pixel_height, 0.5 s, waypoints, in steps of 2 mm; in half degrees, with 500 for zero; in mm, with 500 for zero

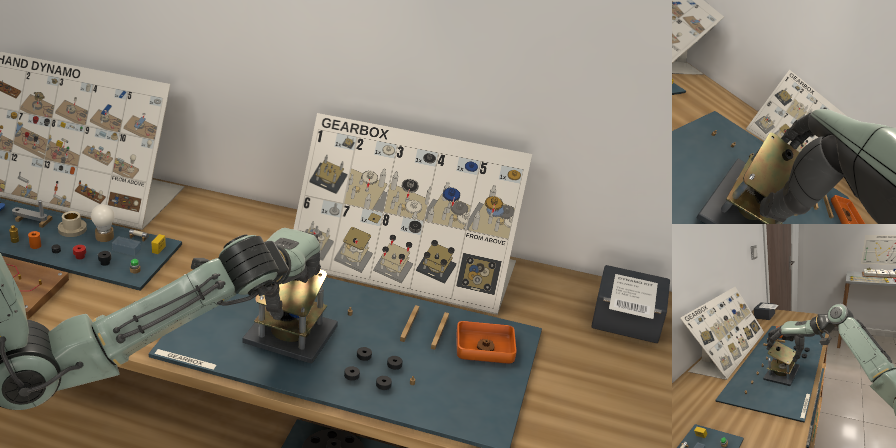R -35 963 1344, 13 93 34, 36 -36 86, 91, tips 20 3 149, 31 113 151, 8 113 150, -13 51 69. Camera 1944, 2 53 85, 100 -4 0

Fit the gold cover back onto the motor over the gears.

R290280494487500505485t500516501i500495501m500490500r500501498
